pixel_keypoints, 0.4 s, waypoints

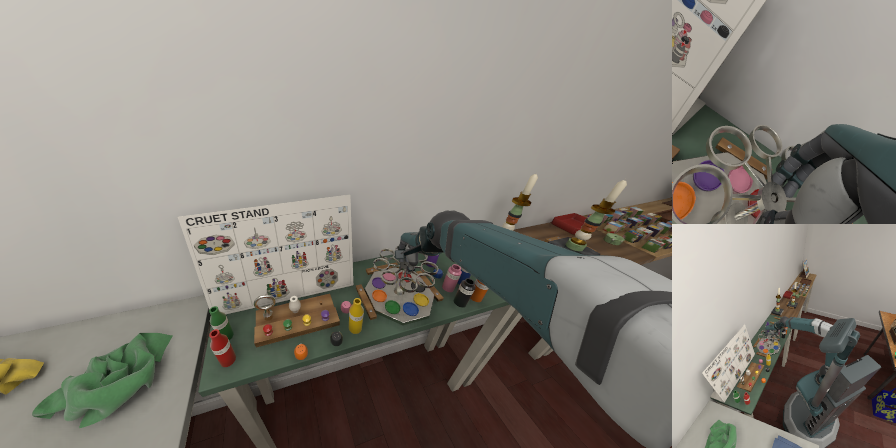R 199 114 629, 4 81 59, -4 -58 81, 22, tips 14 28 124, 24 66 126, 6 64 125. Base. Camera 570, 0 -83 -55

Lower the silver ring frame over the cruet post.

R574521523569574531566563511t501515496i499493498m500494498
